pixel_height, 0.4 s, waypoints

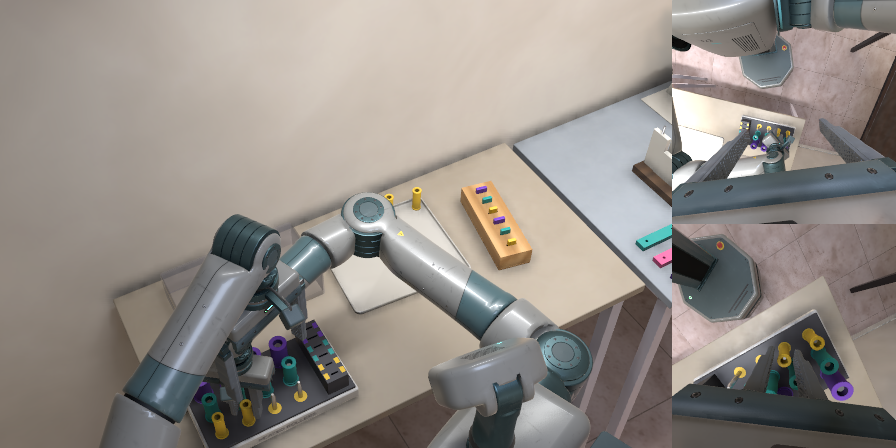R -234 1463 858, 0 100 0, -98 0 19, 35. L -145 1062 703, 0 100 0, -65 0 -76, 128. Base. Camera 1550, -3 74 68, 100 4 0

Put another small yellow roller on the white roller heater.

R250382141500500500500 L266360488500500500500 B501500500
